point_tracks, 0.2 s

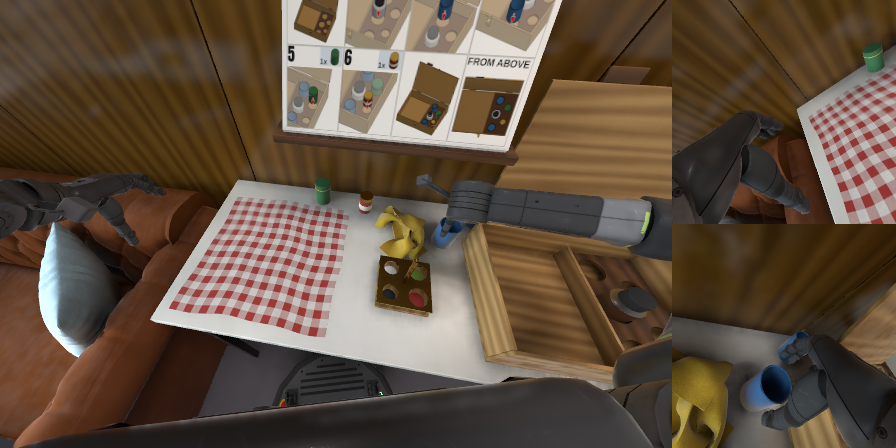R 321 -6 625, 7 55 83, 70 -63 35, 82, tips 15 -2 124, 24 95 126, 6 95 125, -10 40 66, -21 39 60. L -395 -20 474, 1 46 89, -8 88 -46, 96, tips 15 12 123, 21 -106 124, 4 -106 125, -13 -107 122, -28 -104 102. Base. Camera 589, 0 -61 -79
0: (470.9, 191.8, 0.524)
1: (442.3, 232.6, 0.607)
2: (461.4, 209.5, 0.643)
3: (0.015, -0.002, 0.124)
4: (0.024, 0.095, 0.126)
5: (0.006, 0.095, 0.125)
6: (-0.010, 0.040, 0.066)
7: (-0.021, 0.039, 0.060)
10: (89.4, 175.9, 0.368)
11: (131.5, 238.8, 0.447)
12: (157.3, 190.5, 0.501)
13: (0.015, 0.012, 0.123)
14: (0.021, -0.106, 0.124)
15: (0.004, -0.106, 0.125)
16: (-0.013, -0.107, 0.122)
17: (-0.028, -0.104, 0.102)
base: (0.000, 0.000, 0.000)

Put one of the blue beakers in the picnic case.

0: (468.0, 196.2, 0.539)
1: (440.4, 235.5, 0.621)
2: (459.2, 212.7, 0.657)
3: (0.015, -0.001, 0.124)
6: (-0.010, 0.041, 0.066)
10: (89.5, 175.9, 0.368)
11: (131.6, 238.7, 0.447)
12: (157.4, 190.4, 0.501)
